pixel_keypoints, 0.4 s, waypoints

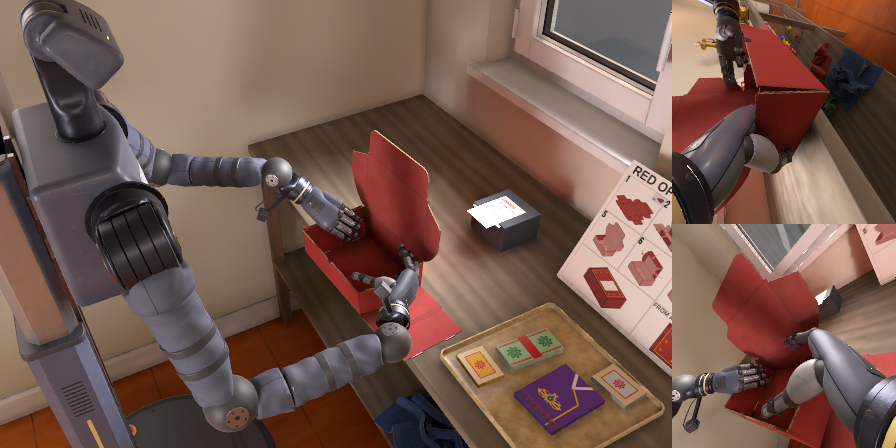R 94 84 1393, -49 -40 78, 85 -44 30, 96, tips 15 -12 123, 24 106 124, 7 106 126, -10 40 66, -21 40 59. L 24 14 1610, 61 34 72, -51 -53 68, 22, tips 15 -37 122, 21 -75 125, 4 -72 125, -13 -71 121, -28 -73 109. Base. Camera 1808, -5 -78 -63

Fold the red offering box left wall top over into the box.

R575598500t500500500i500500500m500500500r500500500l500500500 L477482503505502499511511506t503473487i499518496m501510497r500501500l500502500 B500500500
